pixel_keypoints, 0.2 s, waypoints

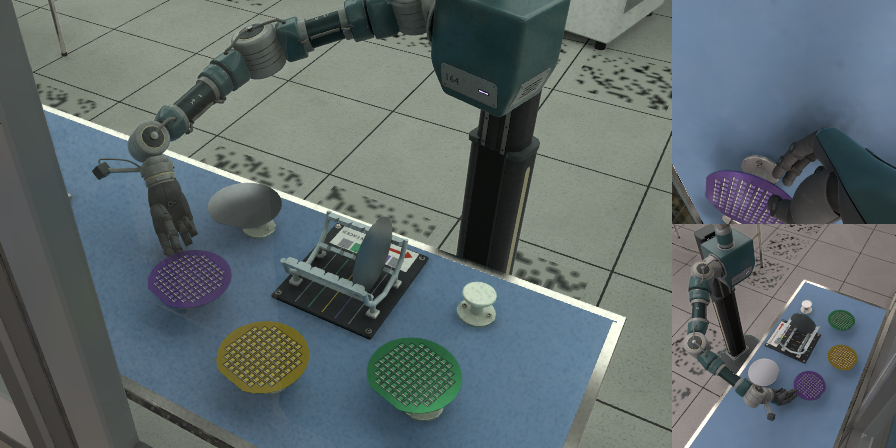R -301 48 1392, 43 68 -60, -6 68 73, 16, tips 15 31 124, 23 63 126, 6 62 125, -10 40 66, -22 39 59. Base. Camera 981, 0 -77 -64

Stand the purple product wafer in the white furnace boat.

R325478495342535496344550493t500500500m500500500r500500499l500500500 B500500500
